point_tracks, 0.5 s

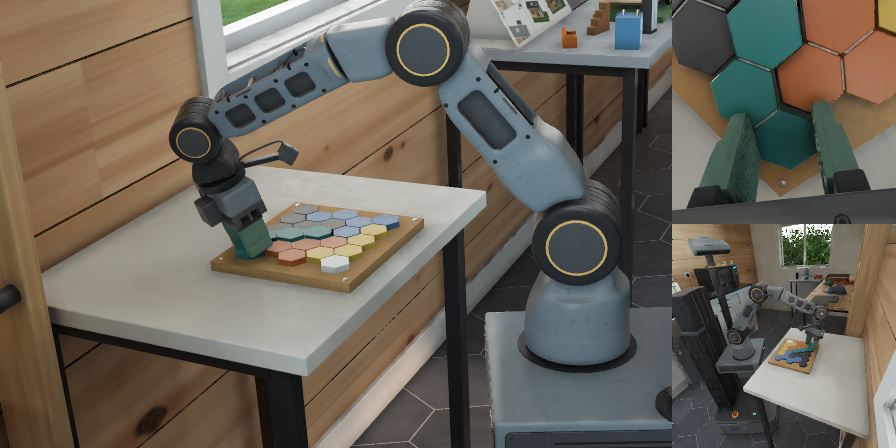R -123 21 1614, 34 79 51, 52 29 -80, 38. Camera 654, -7 -92 -37
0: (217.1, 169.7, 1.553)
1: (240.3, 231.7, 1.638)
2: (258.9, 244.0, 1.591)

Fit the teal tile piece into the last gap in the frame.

0: (214.9, 157.5, 1.547)
1: (240.2, 221.4, 1.627)
2: (255.8, 231.3, 1.588)
